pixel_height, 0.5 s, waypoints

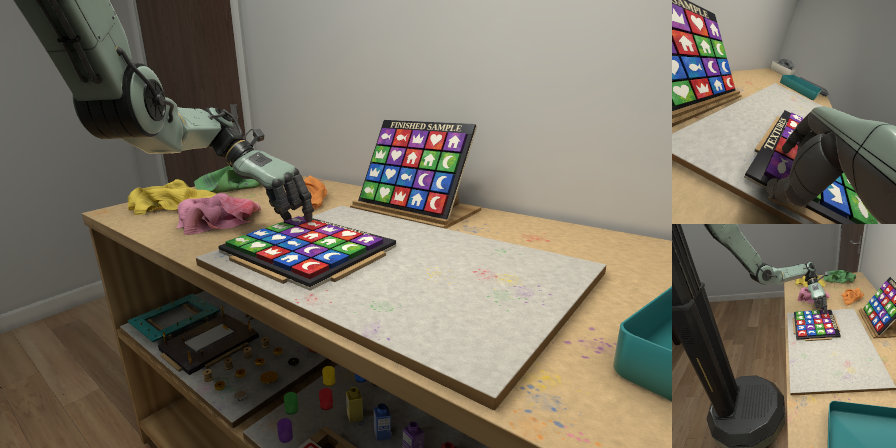R -102 294 929, 31 95 6, 72 -20 -66, 32, tips 19 21 148, 19 91 150, 8 53 80, -14 51 71. Base. Camera 348, -2 33 94, 100 5 0

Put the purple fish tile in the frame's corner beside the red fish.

R294204076500498500502t500498500i500502500m500500508r500499506
